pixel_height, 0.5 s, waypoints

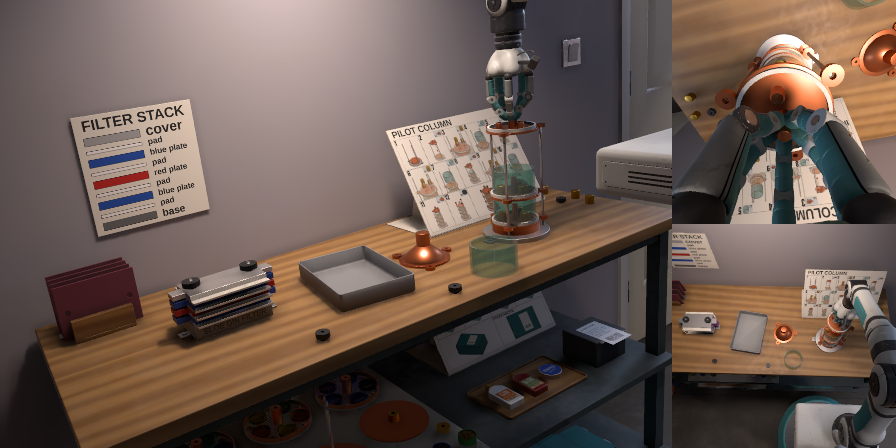R 385 221 1495, 0 100 0, -81 0 59, 7, tips 0 -11 146, 11 -3 147, 7 9 146, -7 9 146, -11 -3 147. Base. Camera 515, -3 28 96, 99 12 0

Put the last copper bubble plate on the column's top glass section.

R511129256500500500523t501526481i462511465m477469466r522470466l537512465 B500500500
